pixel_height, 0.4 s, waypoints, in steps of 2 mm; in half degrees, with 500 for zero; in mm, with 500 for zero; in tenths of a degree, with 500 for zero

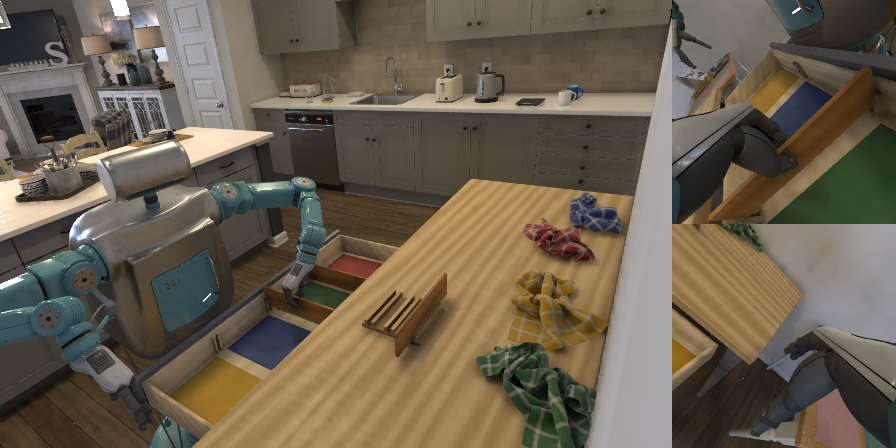R -473 633 598, 0 100 0, 82 0 -58, 96, tips 15 -12 123, 21 106 124, 4 106 125. L -211 795 1125, 2 100 2, 63 -2 78, 3, tips 15 -36 124, 21 -55 125, 4 -54 125. Base. Camera 1616, -5 43 90, 99 11 0

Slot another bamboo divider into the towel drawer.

R129406492 L297304406500500500497t499487496i499508497m501506497 B500500500
